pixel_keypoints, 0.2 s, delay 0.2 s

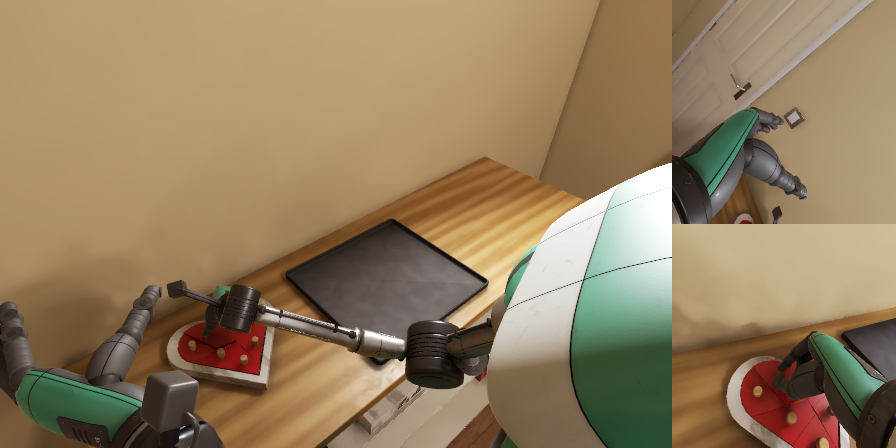R -253 204 886, -46 71 53, 1 -60 80, 1, tips 16 35 125, 16 58 126, 7 44 65, -10 42 58, -21 41 52. L -231 76 406, -29 -60 74, 95 -12 27, 96, tips 15 12 123, 21 -106 124, 4 -106 125, -13 -107 122, -28 -104 102. Base. Camera 748, 3 -80 -60

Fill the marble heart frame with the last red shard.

R394596504373657506374648501t501509498i502490497m500500500r500499500l501499500 L226808500 B500500500
